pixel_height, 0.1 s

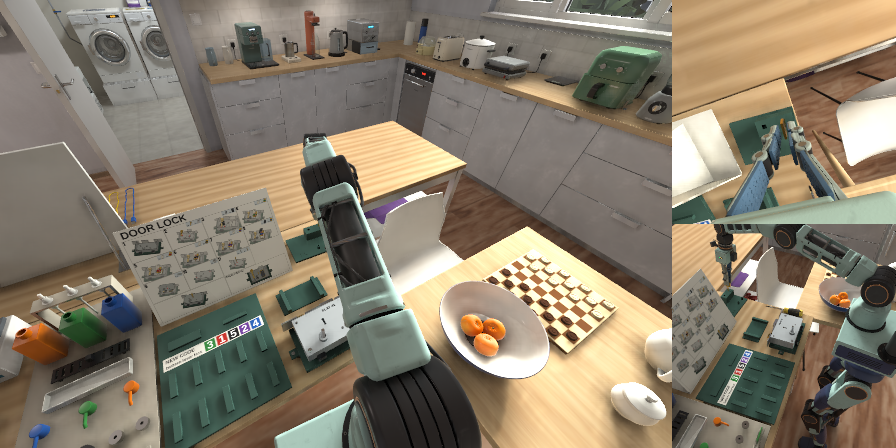R -66 661 754, -2 100 3, 90 0 43, 14. Base. Camera 772, 0 69 73, 100 0 0

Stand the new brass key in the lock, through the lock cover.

R317214101500500500500 B500500500
